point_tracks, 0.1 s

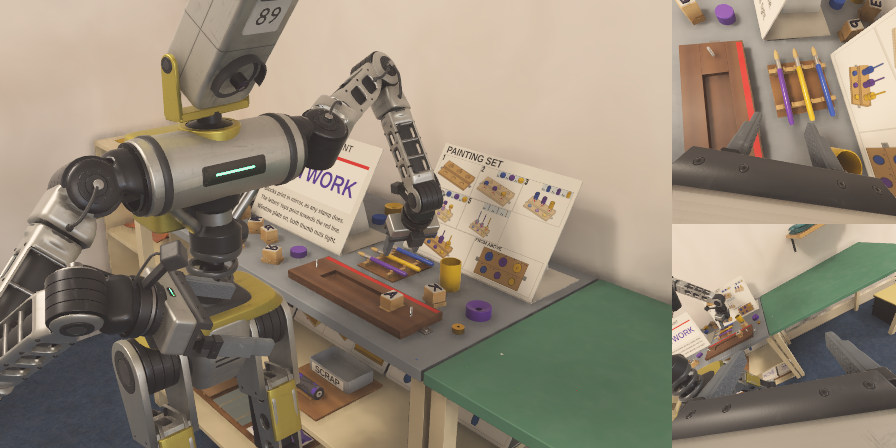R -116 116 891, 77 16 62, 49 49 -73, 110. L 152 57 1676, -17 54 82, 96 -10 27, 60. Base. Camera 1579, 0 -93 -37
0: (152.0, 307.7, 0.816)
1: (221.9, 287.6, 0.938)
2: (263.0, 348.5, 0.844)
10: (413.5, 219.3, 1.577)
11: (415.8, 245.4, 1.686)
12: (383.9, 249.2, 1.665)
base: (0.000, 0.000, 0.000)

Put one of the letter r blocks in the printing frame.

0: (151.9, 307.9, 0.816)
1: (221.8, 287.8, 0.938)
2: (263.0, 348.7, 0.844)
10: (413.3, 219.2, 1.578)
11: (415.9, 245.0, 1.688)
12: (384.0, 248.9, 1.667)
